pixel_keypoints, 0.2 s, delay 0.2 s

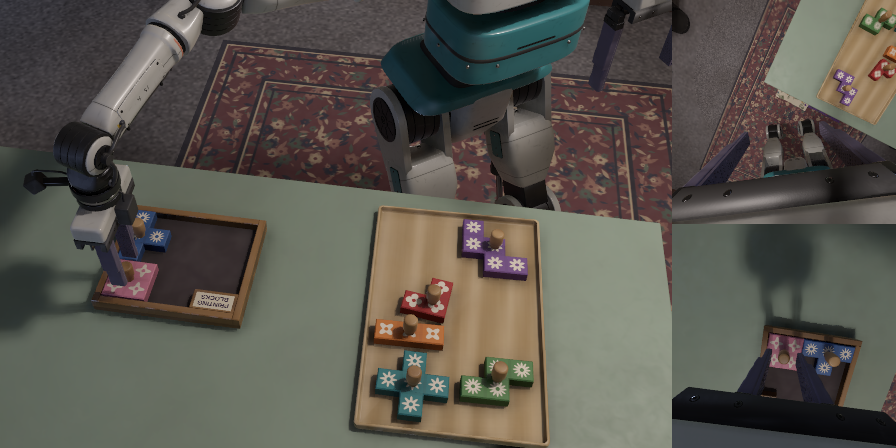R -336 64 1275, 0 63 77, 14 -77 63, 45. L 461 -242 1253, 0 63 77, -90 34 -28, 128. Base. Camera 1098, 0 -63 -77

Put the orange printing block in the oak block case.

R315478472323578474334529475 L818169500 B500500500
